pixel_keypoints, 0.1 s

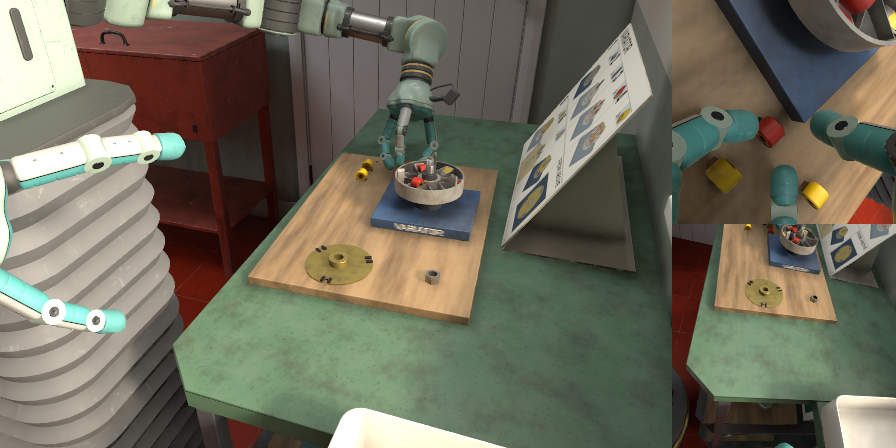R -177 -8 420, 49 -3 87, 78 45 -43, 142, tips 0 -82 147, 71 41 147, -71 41 147. L 122 -115 1032, -17 98 -9, -27 -13 -95, 37, tips 0 27 147, 23 -13 146, -23 -13 147. Base. Camera 1323, -3 -85 -52

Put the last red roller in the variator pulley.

R112484500206417500336559500 L574321500562408503566418497t500500500i500500500m500500500 B500500500
